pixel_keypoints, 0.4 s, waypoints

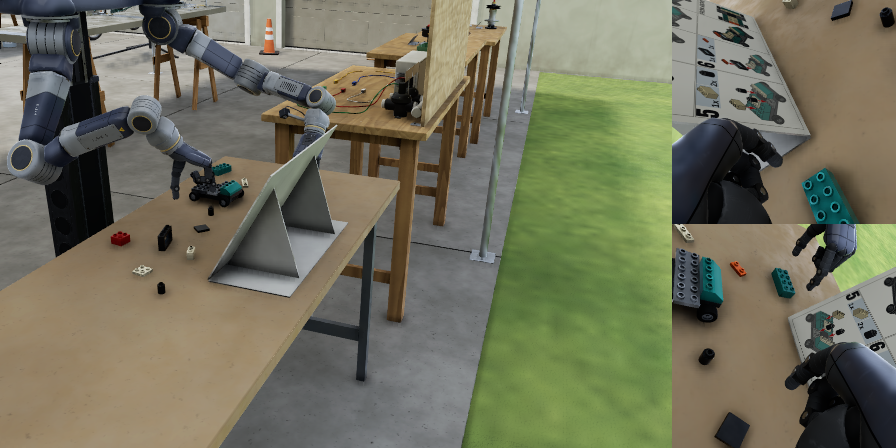R -349 -82 1581, -4 91 40, 83 -19 52, 55, tips 15 -1 124, 15 94 125, 6 43 74, -10 40 66, -22 39 59. L -95 -118 1802, -3 91 40, 27 -38 88, 53, tips 14 -1 124, 14 -93 125, 6 -44 74, -10 -40 66, -22 -39 59. Base. Camera 684, 4 -92 -40

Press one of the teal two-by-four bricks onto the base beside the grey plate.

R356379500343453499374444501t500500500i500500500m500500500l500501500 L461397513466450514455464511t500501500i500500500m500500500r500500500l501500499 B500500500
